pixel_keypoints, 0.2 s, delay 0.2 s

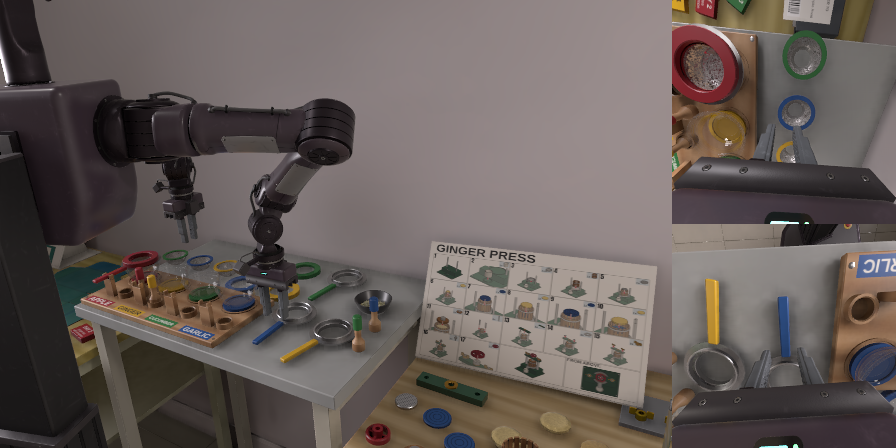R -138 201 1221, 7 94 33, -87 -11 49, 37. L -426 37 1547, 7 94 33, 53 -32 79, 24. Base. Camera 636, -7 -94 -33

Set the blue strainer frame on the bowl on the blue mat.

R433570506449645506429637507 L347459500 B500500500
